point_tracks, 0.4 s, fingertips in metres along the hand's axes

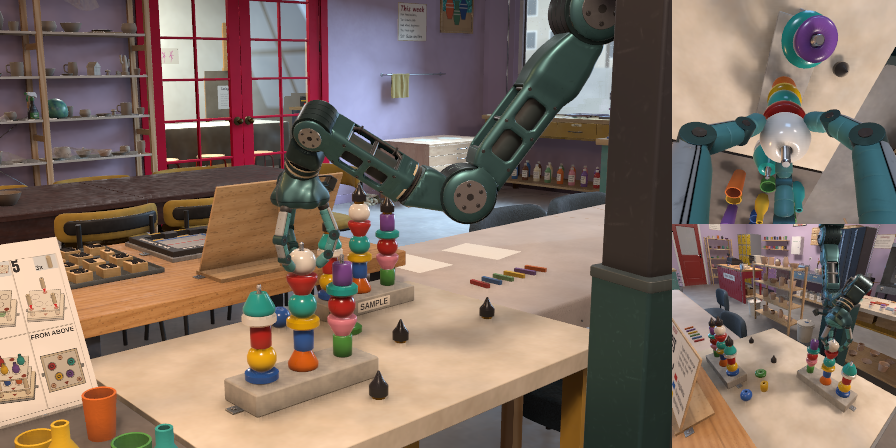R -59 60 1357, 2 98 19, 44 16 -88, 44, tips 0 -28 152, 26 15 153, -27 16 153. Base. Camera 549, -1 -98 -19
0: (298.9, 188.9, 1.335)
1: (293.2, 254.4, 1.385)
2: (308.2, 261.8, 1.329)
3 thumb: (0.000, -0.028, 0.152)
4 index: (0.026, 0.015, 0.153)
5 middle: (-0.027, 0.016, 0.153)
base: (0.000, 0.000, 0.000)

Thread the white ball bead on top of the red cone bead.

0: (304.1, 160.1, 1.314)
1: (294.3, 227.0, 1.368)
2: (314.2, 234.7, 1.306)
3 thumb: (0.000, -0.035, 0.152)
4 index: (0.032, 0.018, 0.152)
5 middle: (-0.033, 0.019, 0.152)
base: (0.000, 0.000, -0.001)
